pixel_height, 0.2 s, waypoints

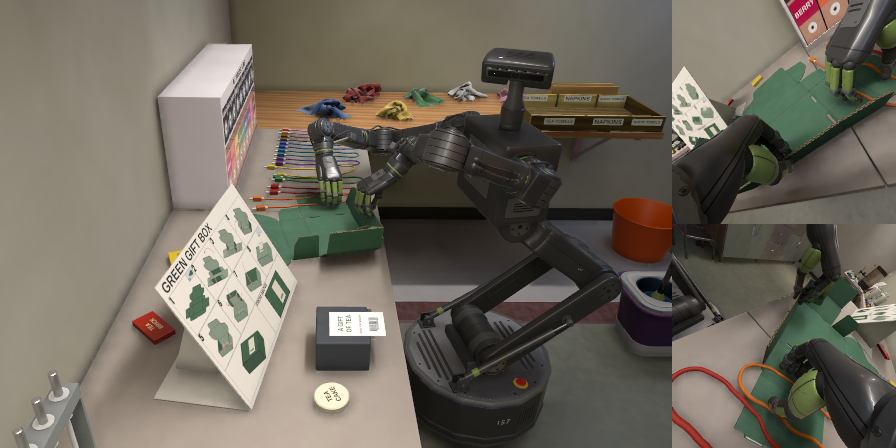R 5 785 1590, 1 100 0, 29 0 -96, 45, tips 15 17 124, 21 76 125, 4 77 125, -13 77 122, -28 80 109. L 102 745 1424, -9 100 -4, 97 10 24, 0, tips 15 -38 124, 21 -52 125, 4 -52 125, -13 -52 121, -28 -50 109. Base. Camera 804, 1 49 87, 100 -2 0

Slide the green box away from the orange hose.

R333197019t500499500i500500500m500500500r500501500l500500500 L368212060500506500500t503476490i499512494m501508495r501503499l500500500 B500500500
